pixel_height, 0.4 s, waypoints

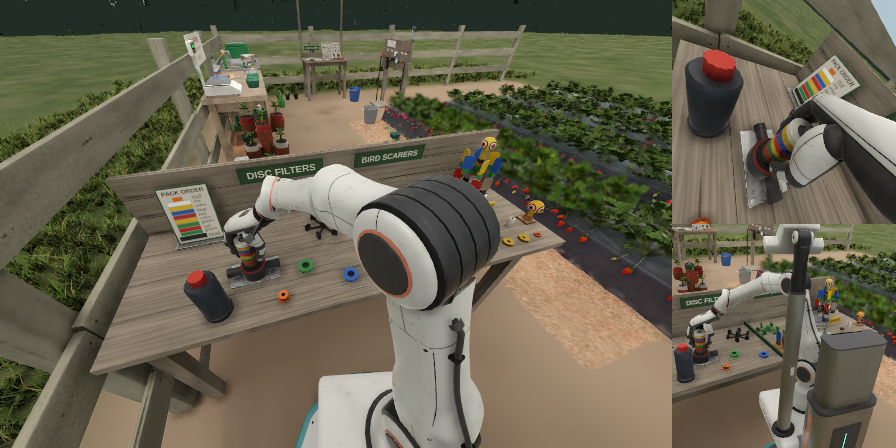R -283 571 477, -4 100 -2, -93 -3 37, 45, tips 21 33 176, 34 100 178, 9 98 178, -14 58 85, -30 58 76. Base. Camera 670, 0 68 74, 100 0 0

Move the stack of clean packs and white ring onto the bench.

R247248125500499500485t503528493i498484496m500486495r499501496l500501497 B500500500
